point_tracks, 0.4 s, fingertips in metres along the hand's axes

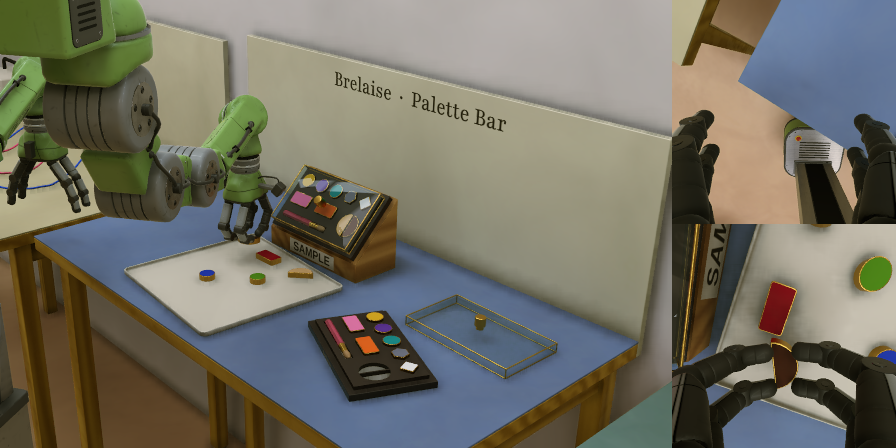R -180 31 1820, -1 92 39, -45 34 -83, 14, tips 18 -16 130, 18 14 131, -18 14 131, -18 -14 131. L -587 -50 1838, -1 92 38, 96 11 -25, 126, tips 18 74 147, 18 -74 147, -18 -74 147, -18 74 147. Base. Camera 772, 1 -92 -38
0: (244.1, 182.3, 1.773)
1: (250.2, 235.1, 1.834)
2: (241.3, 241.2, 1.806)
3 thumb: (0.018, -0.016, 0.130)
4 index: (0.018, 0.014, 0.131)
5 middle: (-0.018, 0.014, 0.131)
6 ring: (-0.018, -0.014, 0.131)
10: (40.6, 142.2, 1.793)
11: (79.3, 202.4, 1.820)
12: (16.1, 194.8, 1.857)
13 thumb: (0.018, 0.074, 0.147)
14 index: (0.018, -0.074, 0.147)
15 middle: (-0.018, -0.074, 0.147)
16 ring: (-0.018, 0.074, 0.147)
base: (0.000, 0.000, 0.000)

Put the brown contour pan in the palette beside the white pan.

0: (271.1, 194.7, 1.697)
1: (274.2, 250.7, 1.752)
2: (270.3, 254.7, 1.735)
3 thumb: (0.018, -0.010, 0.127)
4 index: (0.018, 0.002, 0.124)
5 middle: (-0.018, 0.001, 0.123)
6 ring: (-0.018, -0.002, 0.124)
10: (40.9, 142.1, 1.791)
11: (79.6, 202.3, 1.819)
12: (16.4, 194.6, 1.856)
